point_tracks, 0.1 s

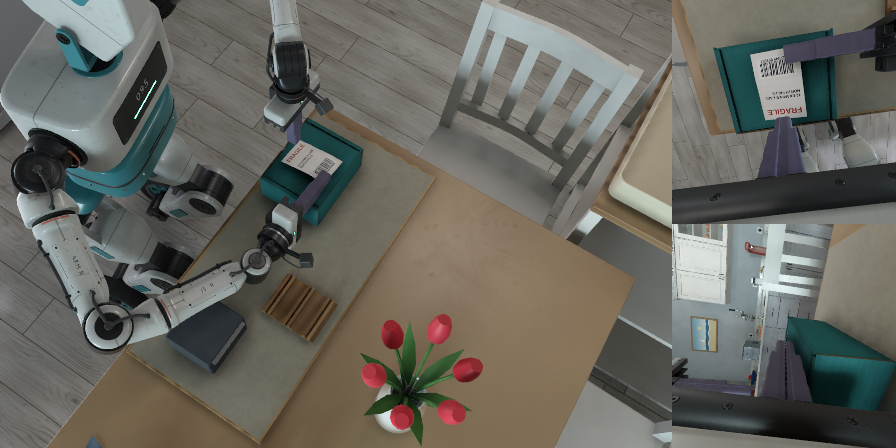R -27 -100 1496, 53 -71 46, -9 49 86, 0. L -91 -188 1479, -3 42 91, -54 76 -37, 0. Base. Camera 1428, 3 -42 -91
0: (291.9, 216.4, 1.440)
1: (322.8, 174.8, 1.487)
2: (322.1, 179.8, 1.504)
10: (291.4, 103.6, 1.370)
11: (290.1, 139.0, 1.475)
12: (295.3, 132.4, 1.483)
base: (0.000, 0.000, 0.000)

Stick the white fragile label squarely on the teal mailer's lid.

0: (292.1, 217.1, 1.441)
1: (323.1, 175.5, 1.488)
2: (322.4, 180.6, 1.505)
